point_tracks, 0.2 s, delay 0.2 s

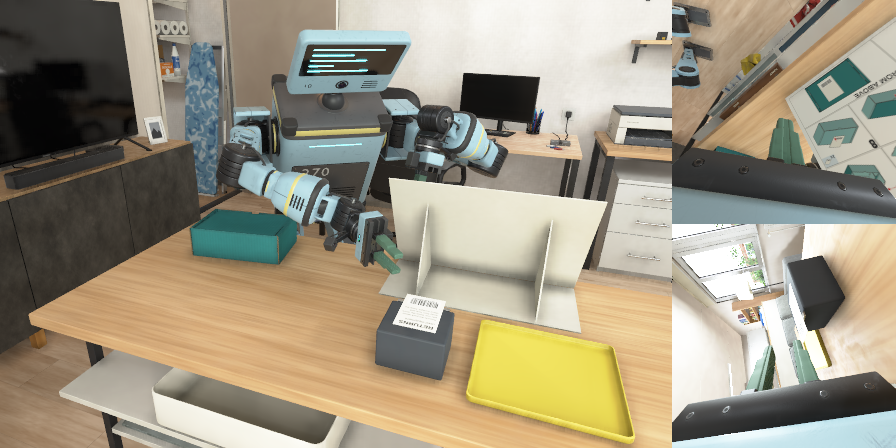R 120 76 961, 44 46 -77, -8 88 47, 26. L 207 -68 1230, -23 97 13, 29 19 -94, 0. Base. Camera 1350, 1 -93 -37
0: (364.9, 232.7, 1.054)
1: (395.2, 250.7, 0.950)
2: (392.1, 269.8, 0.972)
10: (425.8, 151.8, 1.215)
11: (416.0, 197.7, 1.221)
12: (412.6, 196.6, 1.239)
base: (0.000, 0.000, 0.000)

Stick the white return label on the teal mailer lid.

0: (376.1, 249.7, 1.056)
1: (406.8, 269.8, 0.952)
2: (403.5, 288.3, 0.974)
10: (425.8, 151.7, 1.215)
11: (416.0, 197.5, 1.221)
12: (412.5, 196.5, 1.240)
